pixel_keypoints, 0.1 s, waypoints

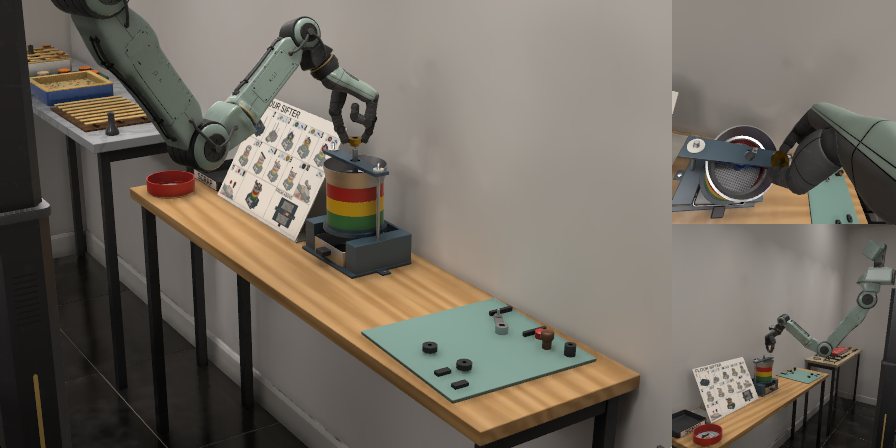R 43 -195 2433, 0 94 34, 99 -5 13, 14, tips 20 33 148, 20 78 150, 9 54 76, -14 51 68. Base. Camera 966, 0 -94 -35

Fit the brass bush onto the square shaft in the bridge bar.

R518283517514362517523361516t501512498i502489497m500500500r500500500 B500500500
